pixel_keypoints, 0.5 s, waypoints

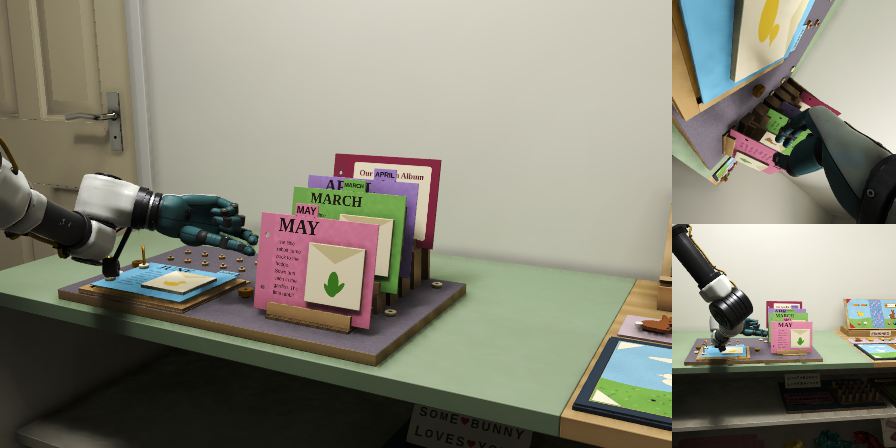R -142 32 1124, 84 28 -47, 49 0 87, 14, tips 15 32 125, 24 61 126, 6 61 125, -10 41 66, -21 39 60. Base. Camera 400, -1 -97 -23

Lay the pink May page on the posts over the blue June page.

R365509485417542482433541486t500500500i500500500m500500500r500500500l500500500 B500500500
